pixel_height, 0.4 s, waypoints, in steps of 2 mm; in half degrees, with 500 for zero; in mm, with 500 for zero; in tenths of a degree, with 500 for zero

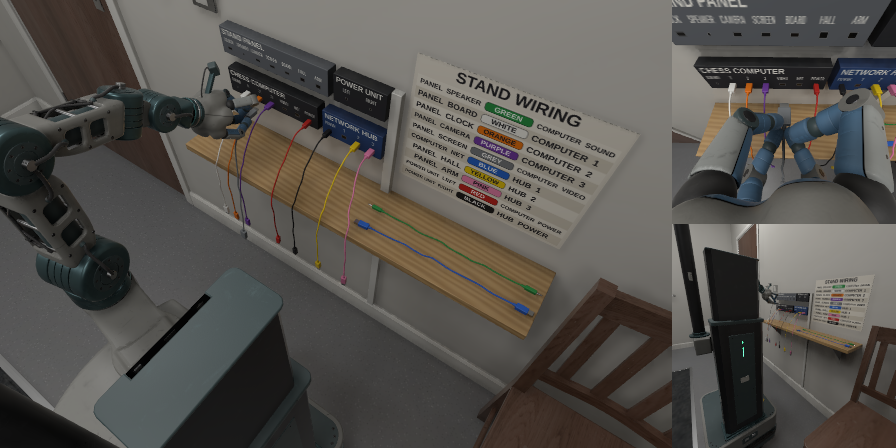R -223 695 854, 45 59 67, 35 57 -74, 8, tips 0 -14 157, 21 0 125, 0 14 160, -14 0 160. Base. Camera 1693, 0 80 61, 100 0 0

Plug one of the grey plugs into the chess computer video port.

R258120471500500500492i500500500m500493497r507500497 B500500499
